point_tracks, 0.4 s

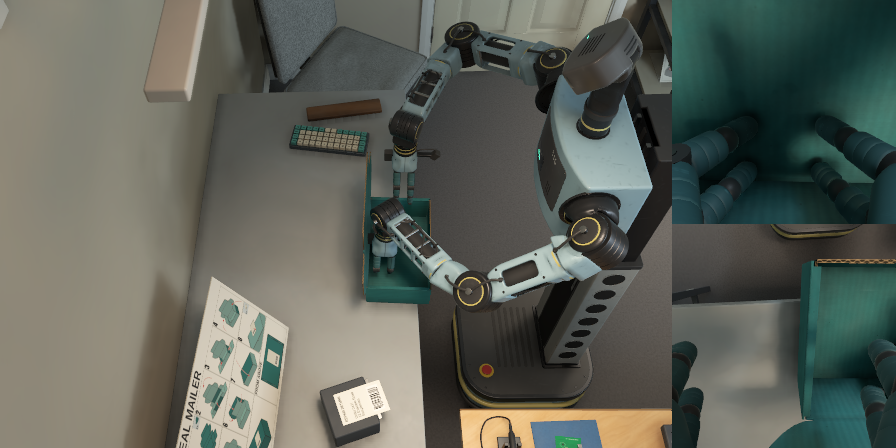R 183 -119 1840, 4 55 83, -5 83 -55, 112, tips 19 -67 131, 19 65 131, -19 65 131, -19 -69 130. L 127 99 1835, 0 55 83, -5 83 -55, 38, tips 19 29 131, 19 -26 130, -19 -28 131, -19 28 131. Base. Camera 2409, -5 -55 -83
0: (403.9, 151.2, 1.740)
1: (401.9, 160.5, 1.876)
2: (402.0, 198.9, 1.803)
3: (0.019, -0.067, 0.131)
4: (0.019, 0.065, 0.131)
5: (-0.019, 0.065, 0.131)
6: (-0.019, -0.069, 0.130)
10: (384.4, 235.7, 1.735)
11: (381.6, 268.6, 1.819)
12: (381.8, 250.3, 1.851)
13: (0.019, 0.029, 0.131)
14: (0.019, -0.026, 0.130)
15: (-0.019, -0.028, 0.131)
16: (-0.019, 0.028, 0.131)
base: (0.000, 0.000, 0.000)

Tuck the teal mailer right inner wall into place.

0: (404.0, 113.8, 1.811)
1: (403.0, 125.4, 1.947)
2: (401.9, 161.0, 1.874)
3: (0.018, -0.067, 0.130)
4: (0.019, 0.066, 0.131)
5: (-0.019, 0.066, 0.131)
6: (-0.019, -0.067, 0.131)
10: (369.2, 229.4, 1.754)
11: (362.2, 262.2, 1.838)
12: (362.1, 243.4, 1.871)
13: (0.019, 0.028, 0.131)
14: (0.019, -0.028, 0.131)
15: (-0.019, -0.027, 0.131)
16: (-0.019, 0.027, 0.131)
